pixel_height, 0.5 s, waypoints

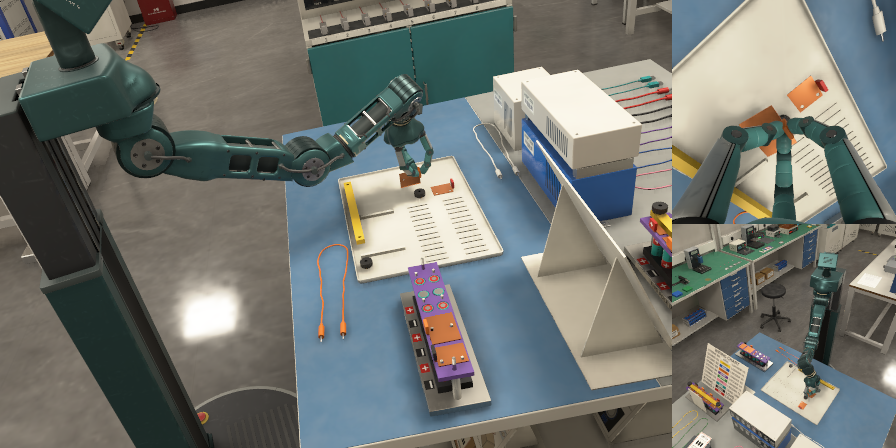R 60 806 1345, 18 98 -1, 47 -10 -88, 3, tips 0 -8 151, 11 7 153, -7 4 151. Base. Camera 880, -10 57 82, 98 18 0

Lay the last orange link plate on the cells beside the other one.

R449161109488459454497t500509495i482490489m512493492 B500500500
